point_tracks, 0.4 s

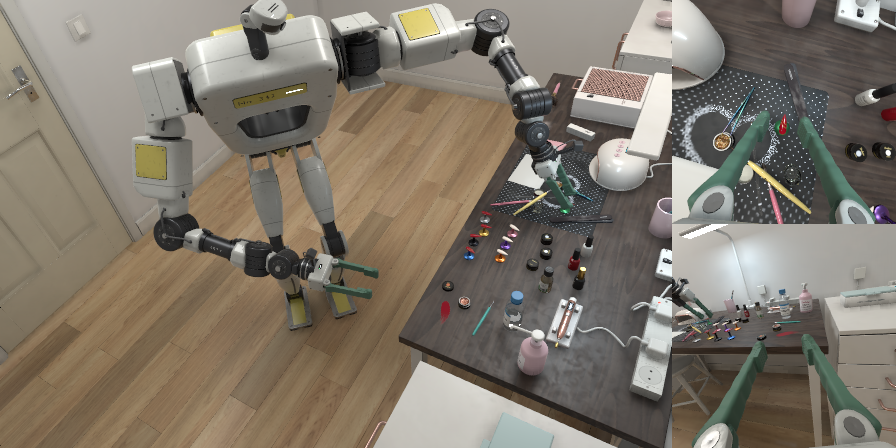R 91 160 1415, 95 19 -24, -30 69 -66, 56. L 697 -79 1575, 57 73 38, -44 66 -60, 45. Camera 1927, -12 -71 -69
0: (326.6, 272.6, 1.444)
1: (372.3, 271.4, 1.440)
2: (365.0, 292.9, 1.391)
10: (549.8, 166.1, 1.530)
11: (564.6, 203.6, 1.556)
12: (568.4, 189.8, 1.595)

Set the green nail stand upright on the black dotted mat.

0: (326.6, 272.6, 1.444)
1: (372.2, 271.4, 1.440)
2: (364.9, 292.9, 1.391)
10: (542.1, 146.1, 1.498)
11: (556.9, 186.0, 1.520)
12: (561.8, 170.0, 1.566)
